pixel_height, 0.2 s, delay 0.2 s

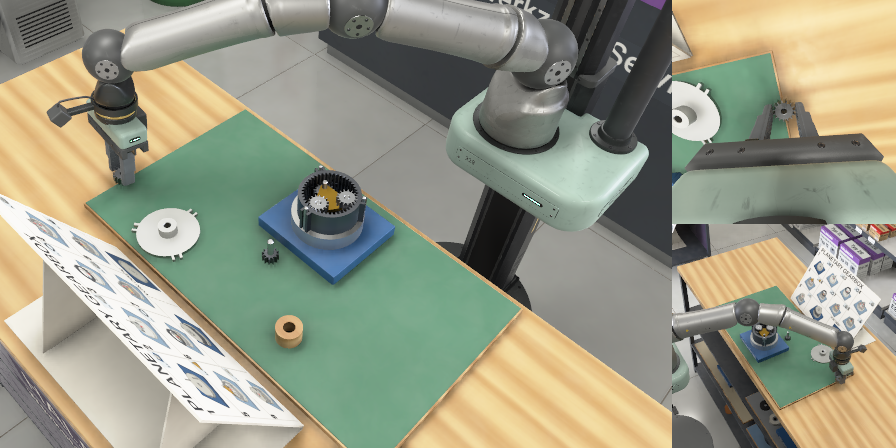R -301 833 802, -8 99 -7, -65 0 76, 32. Camera 866, 6 76 65, 100 -8 0

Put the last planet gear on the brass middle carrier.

R122156067500499500468
